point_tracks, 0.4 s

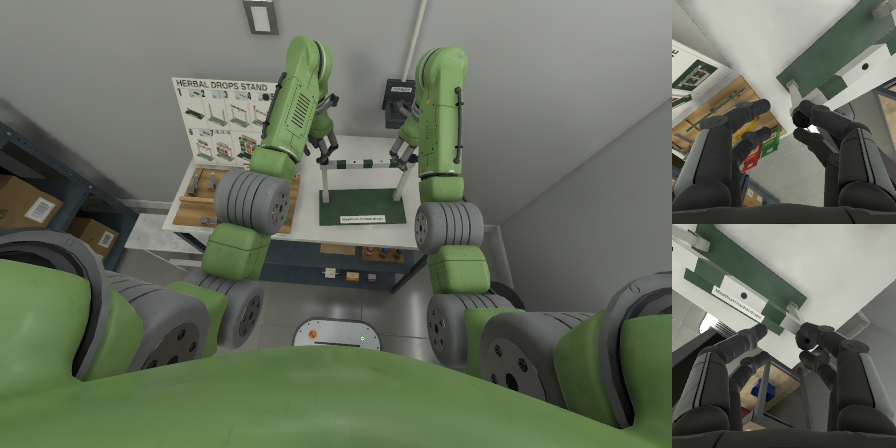R 204 -187 710, 0 44 90, 79 -55 27, 36, tips 19 -26 147, 18 26 148, -18 26 147, -18 -26 147. L -53 -209 720, 1 44 90, 77 57 -29, 31, tips 19 24 146, 18 -23 147, -18 -23 146, -18 20 146. Base. Head 4 63. Camera 791, 0 -44 -90
0: (419.0, 124.4, 0.602)
1: (399.2, 162.6, 0.702)
2: (413.2, 153.3, 0.717)
3: (0.019, -0.026, 0.147)
4: (0.018, 0.026, 0.148)
5: (-0.018, 0.026, 0.147)
6: (-0.018, -0.026, 0.147)
10: (313.2, 116.9, 0.613)
11: (323.3, 155.4, 0.713)
12: (310.3, 146.8, 0.728)
13: (0.019, 0.024, 0.146)
14: (0.018, -0.023, 0.147)
15: (-0.018, -0.023, 0.146)
16: (-0.018, 0.020, 0.146)
base: (0.000, 0.000, 0.000)
head: (0.073, 1.108)

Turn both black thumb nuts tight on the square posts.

0: (424.4, 117.7, 0.585)
1: (403.2, 157.8, 0.685)
2: (417.7, 148.3, 0.701)
4: (0.018, 0.026, 0.147)
5: (-0.018, 0.025, 0.147)
10: (314.8, 110.2, 0.596)
11: (325.3, 151.0, 0.695)
12: (310.9, 141.7, 0.711)
13: (0.018, 0.025, 0.147)
14: (0.018, -0.026, 0.147)
15: (-0.018, -0.025, 0.147)
16: (-0.018, 0.026, 0.147)
base: (0.000, 0.000, -0.001)
